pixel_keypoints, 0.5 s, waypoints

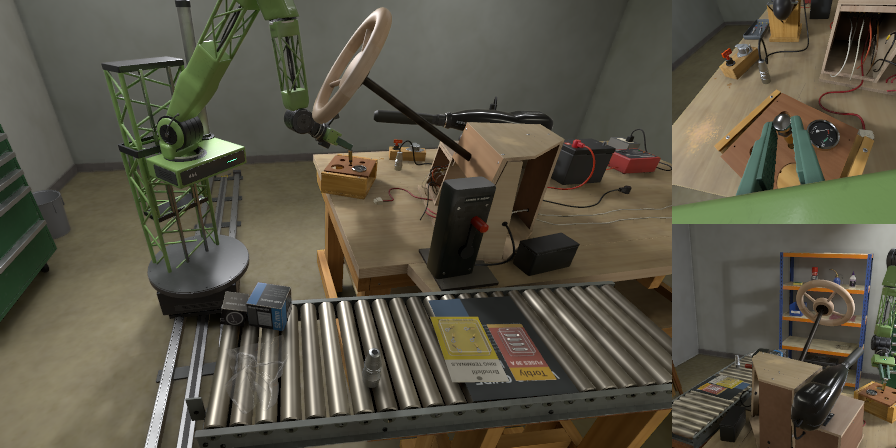R 56 -300 1429, 77 28 56, 47 33 -82, 19. Base. Camera 643, 3 -85 -52

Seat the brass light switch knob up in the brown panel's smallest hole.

R489370503512388498514390509 B500500500
